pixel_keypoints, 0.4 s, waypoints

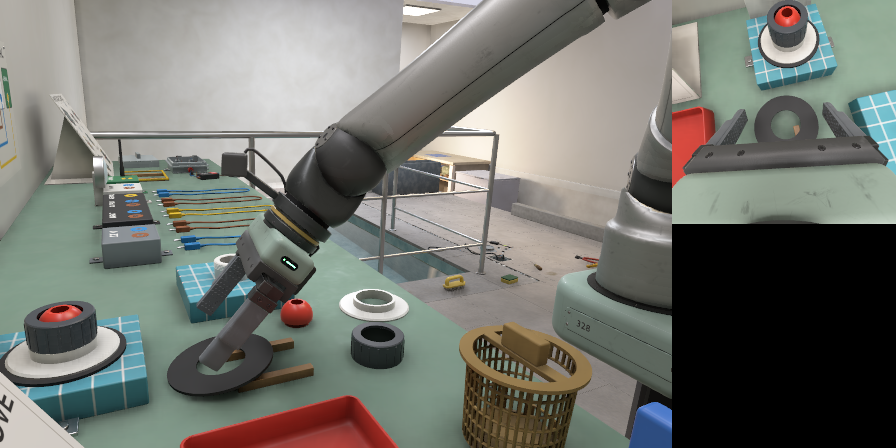R -127 105 488, -64 77 0, -29 -24 92, 110. Camera 283, 3 -97 -26

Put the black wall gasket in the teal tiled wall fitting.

R438556507367741508364648506
